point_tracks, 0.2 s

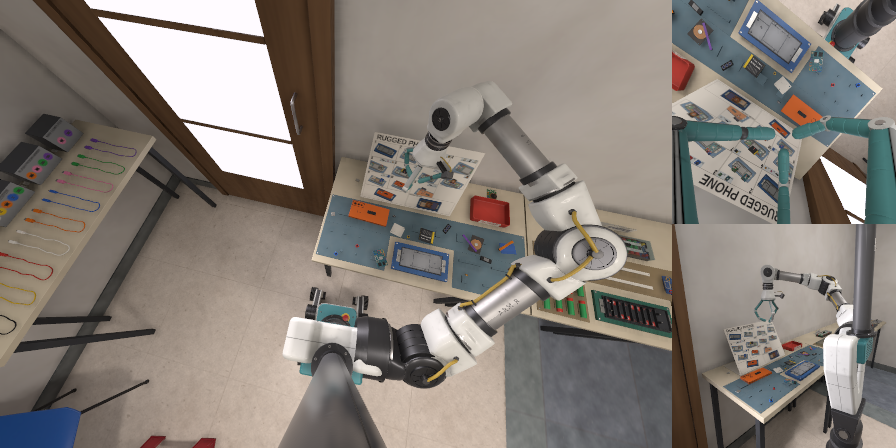R 249 -130 744, 0 36 93, -99 -14 6, 26, tips 0 -19 167, 17 9 167, -17 9 167. Base. Camera 949, 0 -36 -93
0: (423.1, 161.6, 0.632)
1: (416.8, 184.8, 0.743)
2: (403.0, 182.9, 0.745)
3: (0.000, -0.019, 0.167)
4: (0.017, 0.009, 0.167)
5: (-0.017, 0.009, 0.167)
base: (0.000, 0.000, 0.000)

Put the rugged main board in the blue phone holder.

0: (423.9, 161.8, 0.632)
1: (417.4, 185.0, 0.743)
2: (403.5, 183.1, 0.745)
3: (0.000, -0.020, 0.167)
base: (0.001, 0.001, 0.000)
